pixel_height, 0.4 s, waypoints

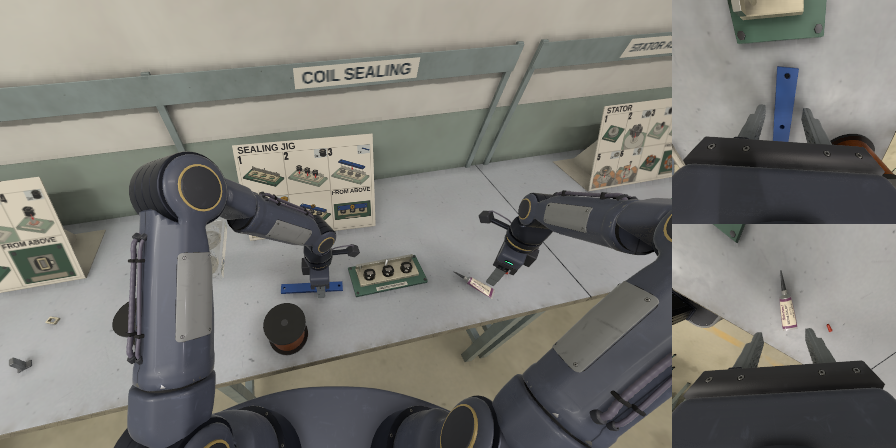R 413 635 392, 0 100 0, 60 0 80, 60. L -43 719 401, 0 100 0, 6 0 -100, 52. Base. Head 0 49. Camera 742, 0 75 66, 100 0 0

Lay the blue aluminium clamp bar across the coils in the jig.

R495270107500500500500 L321284016500500500497 E499500
